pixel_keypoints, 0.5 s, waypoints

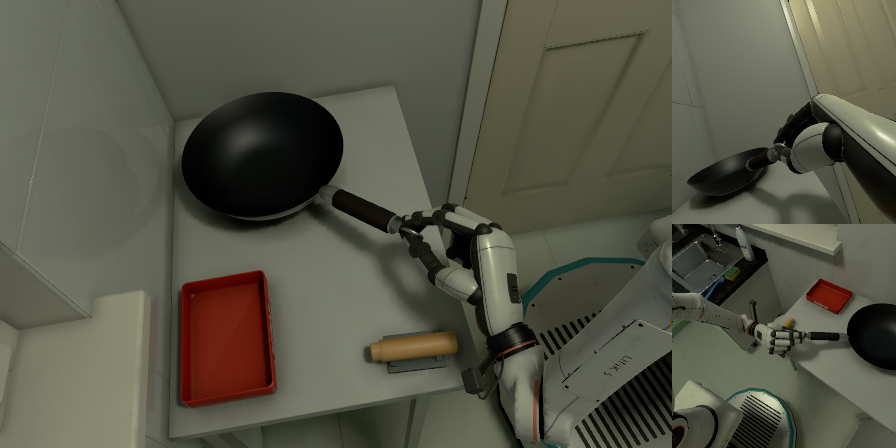R 116 13 790, -69 -35 63, 35 -93 -13, 0, tips 23 62 174, 33 79 177, 9 73 176, -14 57 87, -30 57 78. Base. Camera 1611, -8 -54 -84

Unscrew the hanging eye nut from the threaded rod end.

R644562501575519506574505492t503528487i497484493m498486493r499502494l500502496 B500500500
